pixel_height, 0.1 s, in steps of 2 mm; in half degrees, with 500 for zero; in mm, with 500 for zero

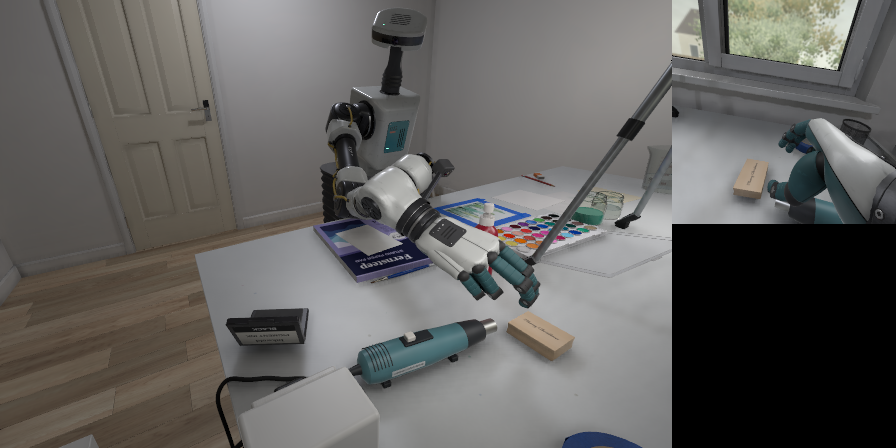R 233 272 381, 60 79 -11, 29 -34 -90, 50, tips 15 14 124, 24 79 125, 7 79 125, -10 41 66, -21 39 59. Camera 1108, -2 39 92, 100 4 0

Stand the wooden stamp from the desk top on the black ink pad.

R512289418503500504507t500497500i500504500m500504500r500500500l500500500
